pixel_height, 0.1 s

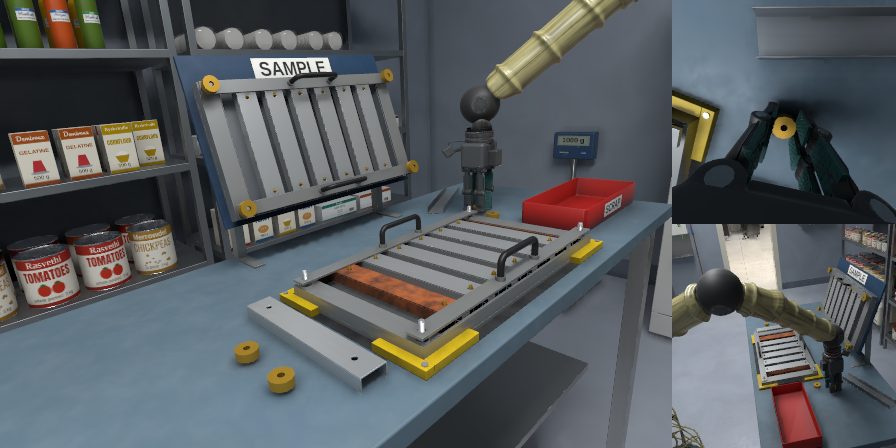R 323 271 987, -1 100 0, 67 0 75, 25. Base. Camera 295, -2 29 96, 100 8 0

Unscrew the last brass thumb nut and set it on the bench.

R477202023500500500514 B500500500
